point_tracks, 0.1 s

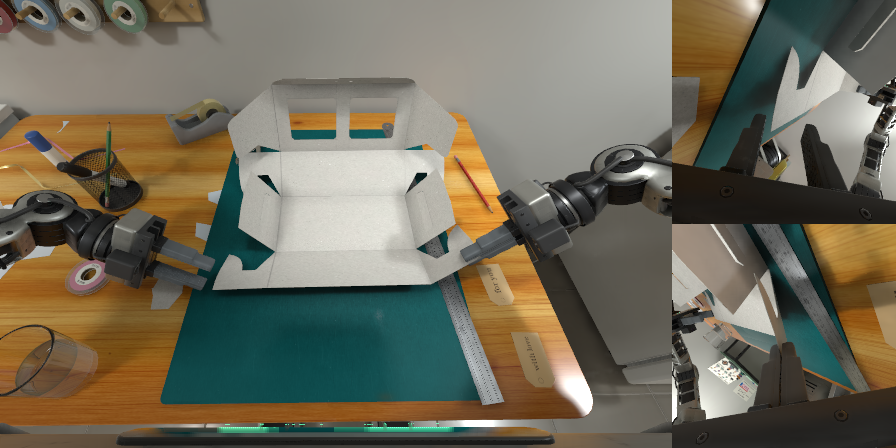R 209 48 443, -77 53 35, 64 64 43, 0. L -213 77 453, 87 41 28, 50 -73 -47, 36. Base. Head 0 54. Camera 1214, 0 -58 -81
0: (550.8, 211.6, 0.400)
1: (467.5, 250.1, 0.439)
2: (473.1, 257.8, 0.447)
10: (118.0, 242.3, 0.419)
11: (205.2, 259.8, 0.440)
12: (195.5, 282.9, 0.466)
base: (0.000, 0.000, 0.000)
head: (-0.002, 0.951)

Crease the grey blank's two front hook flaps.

0: (550.7, 211.5, 0.401)
1: (467.5, 250.1, 0.439)
2: (473.1, 257.7, 0.447)
10: (129.5, 246.0, 0.424)
11: (215.3, 262.7, 0.446)
12: (205.1, 285.4, 0.472)
